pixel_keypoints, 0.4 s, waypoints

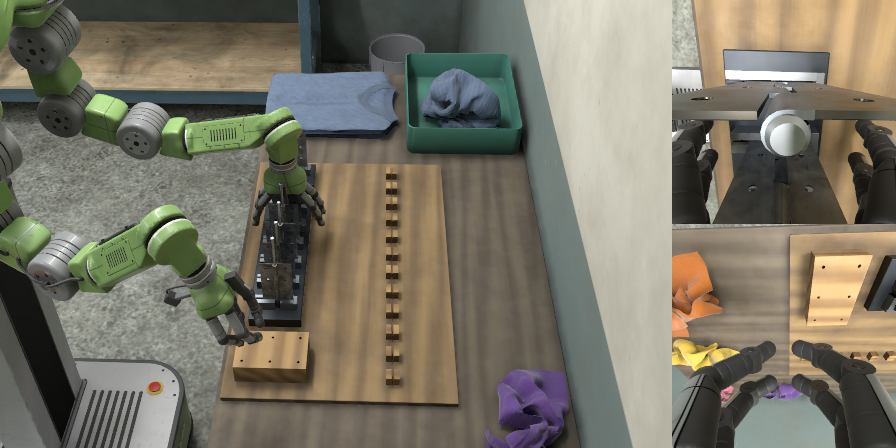R -153 186 1485, 44 67 59, 4 -68 73, 14, tips 18 -15 146, 18 15 147, -18 15 147, -18 -15 146. L -107 -20 1942, 4 70 71, 100 0 -6, 126, tips 19 74 146, 18 -74 147, -18 -74 146, -18 74 147. Base. Camera 1369, -2 -74 -68

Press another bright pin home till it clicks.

R378594501412671499415645502i500501500m500500500r500499500 L448431502483489503420487502t500500500i500501500m500500500r500500500 B500500500
